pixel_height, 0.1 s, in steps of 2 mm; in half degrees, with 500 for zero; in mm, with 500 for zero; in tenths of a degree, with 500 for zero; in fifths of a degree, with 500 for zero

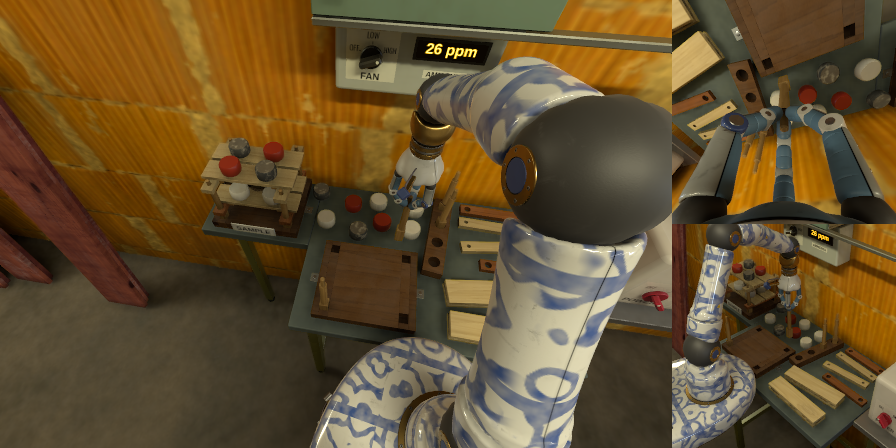R 164 541 442, 0 100 0, -51 0 86, 4, tips 0 -10 146, 9 5 146, -9 5 146. Base. Head 18 55. Camera 1556, 0 82 57, 100 0 0

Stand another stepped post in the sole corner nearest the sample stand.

R384202506500499501496t500508496i490494494m510494494 B500500500
